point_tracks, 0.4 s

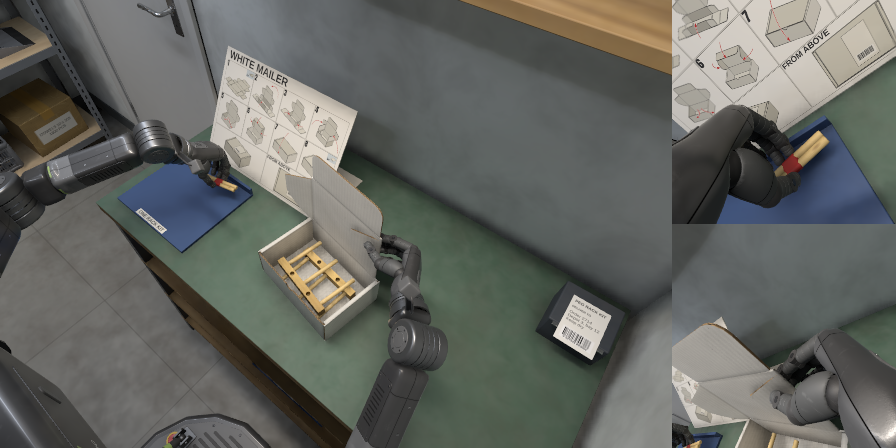R 72 38 801, -66 -42 63, 73 -54 41, 2, tips 16 38 124, 21 55 126, 5 55 124, -12 57 121, -27 54 109. L -304 -115 1072, 0 59 81, -61 63 -47, 16, tips 15 -31 124, 21 -63 126, 4 -60 125, -12 -57 121, -28 -58 109. Base. Camera 862, 0 -59 -81
0: (421.8, 273.8, 0.726)
1: (368.6, 246.0, 0.797)
2: (376.6, 239.6, 0.806)
3: (0.016, 0.038, 0.124)
4: (0.021, 0.055, 0.126)
5: (0.005, 0.055, 0.124)
6: (-0.012, 0.057, 0.121)
7: (-0.027, 0.054, 0.109)
10: (204.8, 143.5, 0.976)
11: (211.2, 182.5, 1.064)
12: (221.7, 174.3, 1.081)
13: (0.015, -0.031, 0.124)
14: (0.021, -0.063, 0.126)
15: (0.004, -0.060, 0.125)
16: (-0.012, -0.057, 0.121)
17: (-0.028, -0.058, 0.109)
base: (0.000, 0.000, 0.000)

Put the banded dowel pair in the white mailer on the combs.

0: (421.2, 273.6, 0.728)
1: (368.5, 245.6, 0.799)
2: (375.8, 239.8, 0.807)
3: (0.014, 0.046, 0.122)
4: (0.021, 0.049, 0.123)
5: (0.005, 0.052, 0.123)
10: (207.9, 150.0, 0.922)
11: (216.5, 188.4, 1.014)
12: (223.4, 183.6, 1.023)
13: (0.016, -0.043, 0.121)
14: (0.021, -0.057, 0.124)
15: (0.005, -0.056, 0.123)
16: (-0.012, -0.056, 0.121)
